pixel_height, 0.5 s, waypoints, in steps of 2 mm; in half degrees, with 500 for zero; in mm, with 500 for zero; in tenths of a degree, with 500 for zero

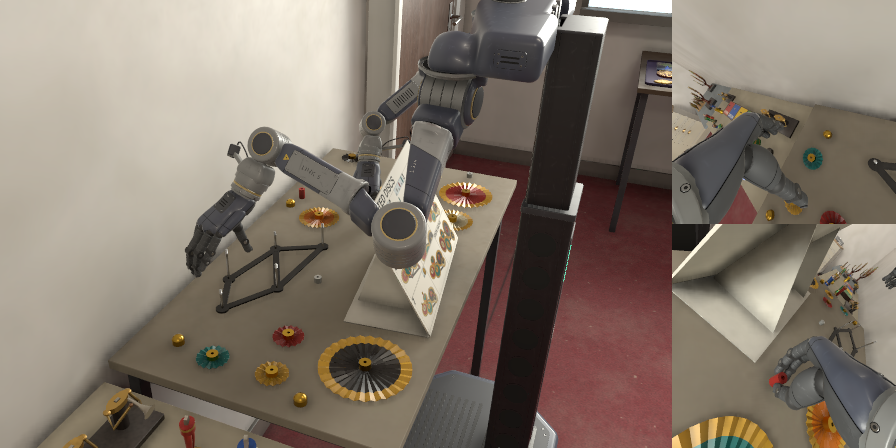R 96 898 1599, 0 100 0, -15 0 -99, 9, tips 15 34 124, 24 59 125, 6 57 125, -9 40 58, -21 40 52. L -223 714 1101, 0 100 0, 83 0 56, 96, tips 15 12 123, 21 -106 124, 4 -106 125, -13 -107 122, -28 -104 102. Base. Camera 1735, 0 50 86, 100 0 0

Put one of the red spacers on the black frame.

R353199449499500500491t502510497i499494498m500495498r500500500l500502498 L219255510500501500500 B500500500
